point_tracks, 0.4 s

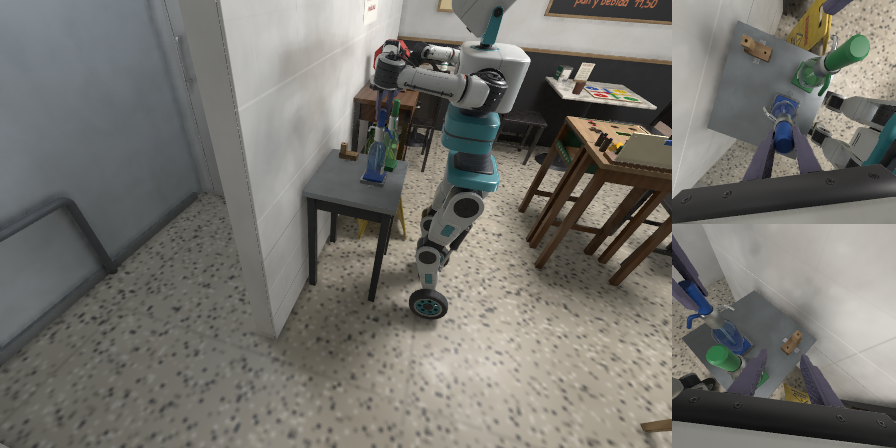R 245 -619 1492, -59 72 37, -30 -62 73, 60. L 202 -467 1319, -4 77 64, 97 -11 19, 30. Base. Camera 1496, 4 -77 -64
0: (400.8, 75.9, 1.448)
1: (388.1, 100.4, 1.463)
2: (381.2, 95.2, 1.521)
10: (385.1, 87.1, 1.242)
11: (386.6, 115.9, 1.324)
12: (375.7, 116.4, 1.314)
base: (0.000, 0.000, 0.000)

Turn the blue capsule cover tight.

10: (385.1, 87.2, 1.242)
11: (383.1, 116.8, 1.314)
12: (379.2, 115.6, 1.323)
